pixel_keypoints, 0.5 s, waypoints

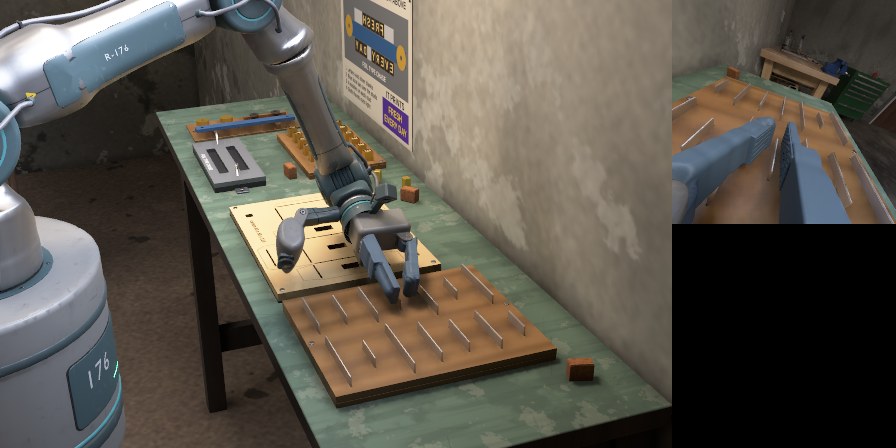R 84 92 1278, 29 64 -71, -95 11 -29, 13. Base. Camera 651, -3 -91 -42

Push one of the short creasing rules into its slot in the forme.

R532523504570603504548608504
